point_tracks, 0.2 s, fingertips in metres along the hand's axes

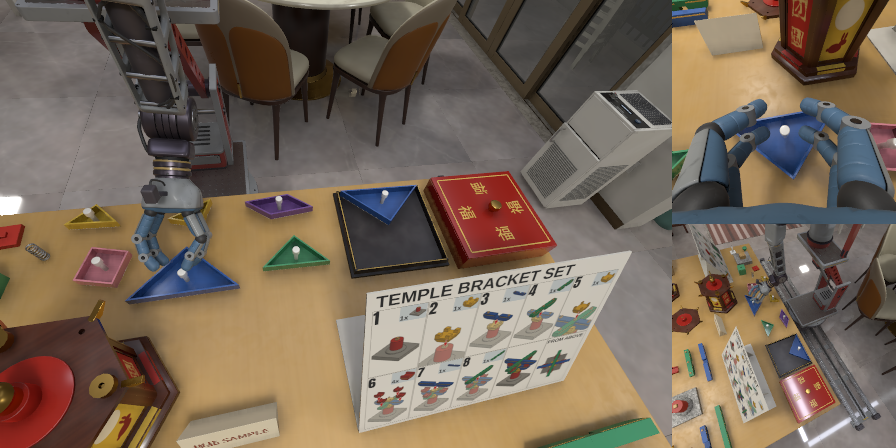R -293 66 558, -4 99 12, -99 -3 -11, 36, tips 18 -26 146, 18 26 147, -18 26 146, -18 -26 146. Base. Camera 623, 11 -54 -83
0: (172.2, 193.3, 0.544)
1: (189.9, 259.7, 0.561)
2: (157.4, 259.3, 0.555)
3 thumb: (0.018, -0.026, 0.146)
4 index: (0.018, 0.026, 0.147)
5 middle: (-0.018, 0.026, 0.146)
6 ring: (-0.018, -0.026, 0.146)
base: (0.000, 0.000, 0.000)

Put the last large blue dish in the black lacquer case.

0: (172.8, 196.3, 0.547)
1: (189.8, 262.2, 0.565)
2: (158.6, 261.9, 0.559)
3 thumb: (0.018, -0.025, 0.146)
4 index: (0.018, 0.024, 0.147)
5 middle: (-0.018, 0.025, 0.146)
6 ring: (-0.018, -0.025, 0.146)
